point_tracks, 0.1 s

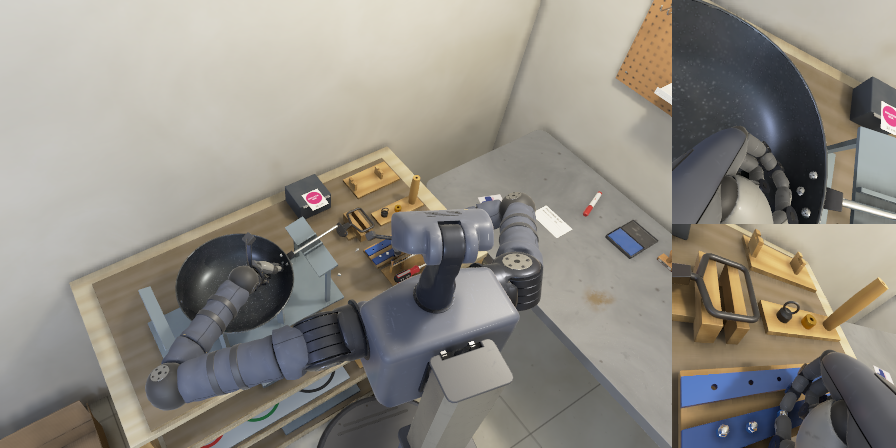R 195 83 1792, -2 62 78, 14 -77 62, 0, tips 17 35 106, 19 54 108, 7 44 68, -10 41 61, -22 40 55. L -161 120 1569, 71 1 70, 70 4 -71, 0, tips 17 -40 106, 19 -52 107, 6 -44 68, -10 -41 61, -22 -40 55. Base. Camera 1478, 2 -62 -78
0: (399.5, 225.7, 1.698)
1: (395.3, 251.2, 1.786)
2: (395.8, 246.2, 1.798)
3: (0.017, 0.035, 0.106)
4: (0.019, 0.054, 0.108)
5: (0.007, 0.044, 0.068)
6: (-0.010, 0.041, 0.061)
7: (-0.022, 0.040, 0.055)
10: (242.8, 267.8, 1.484)
11: (280.2, 266.0, 1.562)
12: (275.7, 265.3, 1.576)
13: (0.017, -0.040, 0.106)
14: (0.019, -0.052, 0.107)
15: (0.006, -0.044, 0.068)
16: (-0.010, -0.041, 0.061)
17: (-0.022, -0.040, 0.055)
base: (0.000, 0.000, 0.000)

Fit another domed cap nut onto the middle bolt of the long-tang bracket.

0: (399.6, 224.9, 1.696)
1: (395.4, 250.5, 1.783)
2: (395.9, 245.5, 1.796)
3: (0.018, 0.038, 0.105)
4: (0.019, 0.052, 0.106)
6: (-0.010, 0.040, 0.061)
7: (-0.021, 0.040, 0.055)
10: (242.8, 267.9, 1.485)
11: (280.2, 266.0, 1.562)
12: (275.7, 265.4, 1.576)
13: (0.017, -0.041, 0.105)
14: (0.019, -0.050, 0.107)
15: (0.006, -0.044, 0.069)
17: (-0.021, -0.040, 0.056)
